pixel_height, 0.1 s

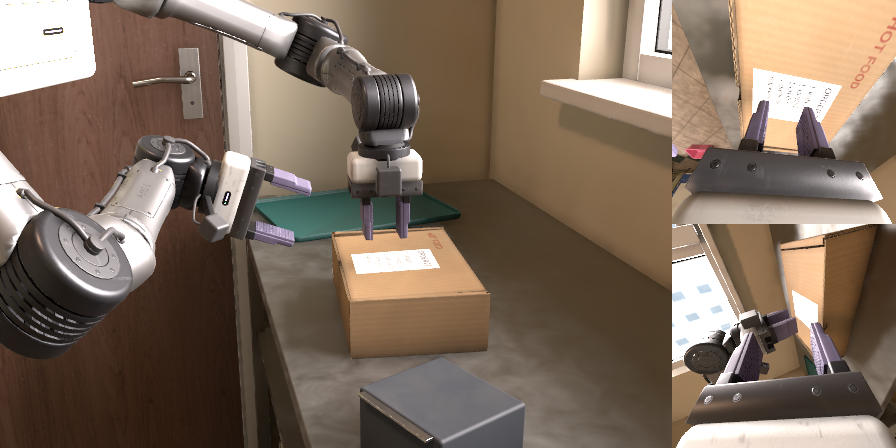R -62 293 958, 94 34 8, -34 94 -3, 60. L 61 338 1023, 1 100 -1, 100 -1 9, 36. Base. Camera 466, -1 31 95, 100 2 0

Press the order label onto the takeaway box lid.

R292211173500500500500 L382198162501500501534 B500500500
